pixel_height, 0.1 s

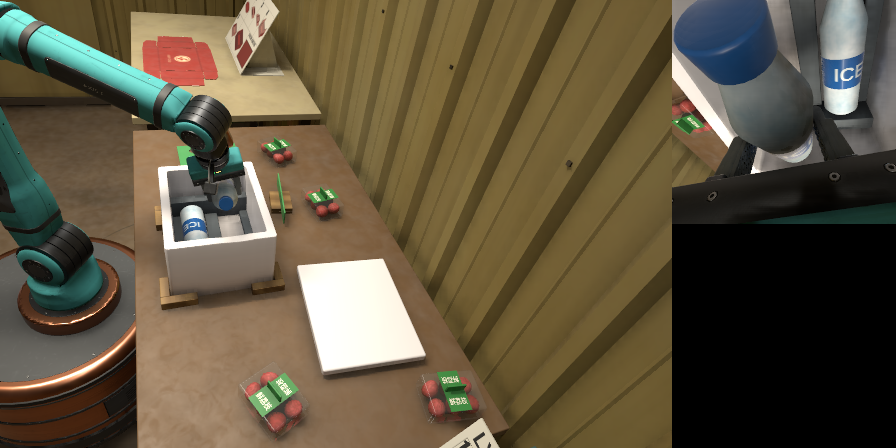R -166 641 807, 9 95 30, -93 19 -32, 56. Base. Camera 810, 10 65 75, 99 -15 0

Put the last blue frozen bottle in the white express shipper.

R227208117500500500490 B500500500
